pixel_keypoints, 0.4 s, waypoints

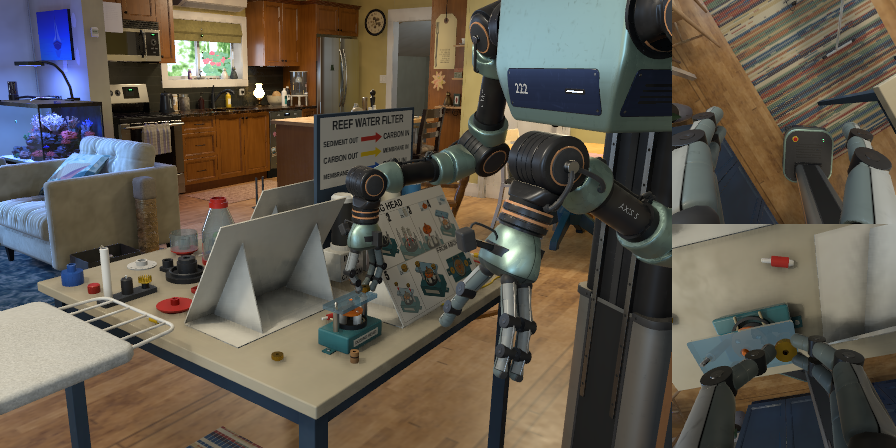R 64 137 1356, -1 97 25, 74 -17 66, 15, tips 0 -17 145, 12 15 147, -12 16 146. L 175 144 748, -33 93 13, -31 -24 92, 126, tips 0 75 145, 12 -74 147, -12 -74 147. Base. Camera 1386, 1 -97 -25

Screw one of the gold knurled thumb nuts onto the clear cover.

R528513500521593497532585504t500498500i500502500m500502500 L674537500 B500500500
